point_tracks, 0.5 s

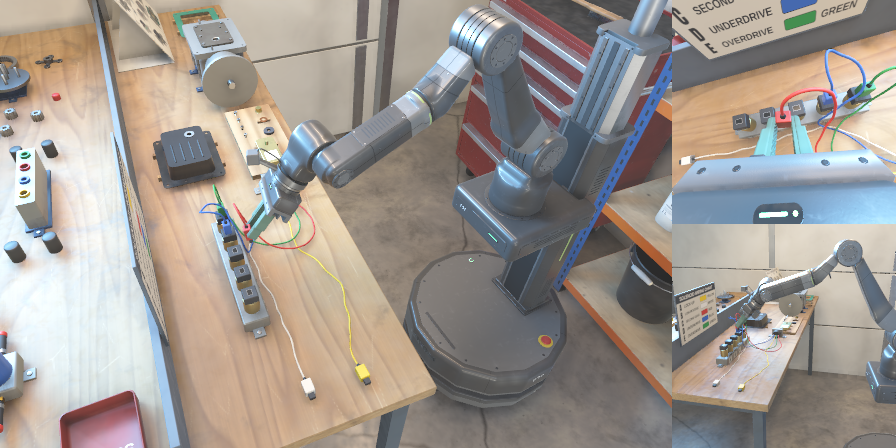R -170 10 1067, -58 71 39, -26 -62 75, 19. Base. Camera 932, 1 -70 -72
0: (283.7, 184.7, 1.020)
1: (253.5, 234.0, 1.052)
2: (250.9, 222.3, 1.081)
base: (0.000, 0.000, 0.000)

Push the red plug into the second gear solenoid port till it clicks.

0: (272.2, 196.4, 1.058)
1: (238.0, 239.1, 1.090)
2: (235.7, 232.7, 1.103)
